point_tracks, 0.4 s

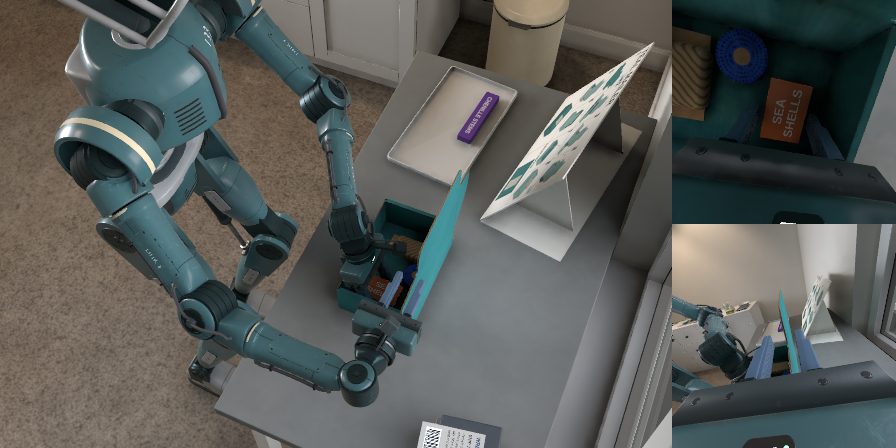R 127 104 1469, 43 -74 52, 90 34 -26, 30. L 85 134 1737, 30 64 70, -44 75 -49, 65. Base. Camera 2322, -5 -56 -83
0: (379.9, 338.4, 1.407)
1: (394.3, 277.5, 1.476)
2: (421.0, 287.9, 1.462)
10: (359.8, 251.9, 1.652)
11: (367.6, 304.1, 1.716)
12: (384.7, 271.7, 1.758)
base: (0.000, 0.000, 0.000)

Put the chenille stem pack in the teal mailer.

10: (359.4, 240.5, 1.619)
11: (367.2, 294.0, 1.683)
12: (384.8, 261.2, 1.725)
